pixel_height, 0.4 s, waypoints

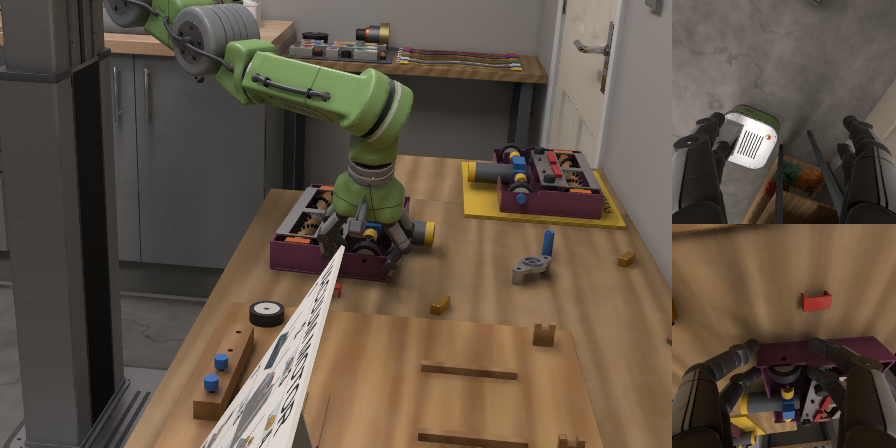R 59 483 1178, 1 92 38, -98 -7 18, 54, tips 18 -35 146, 18 35 147, -18 35 146, -18 -36 147. L -235 439 2174, 0 100 0, 96 0 29, 126, tips 18 74 147, 18 -74 147, -18 -74 147, -18 74 147. Base. Camera 524, 1 35 94, 100 -4 0

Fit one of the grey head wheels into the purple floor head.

R364244058500500500501t500500500i500500500m500503500r500501500 L229075085500500500500 B500500500
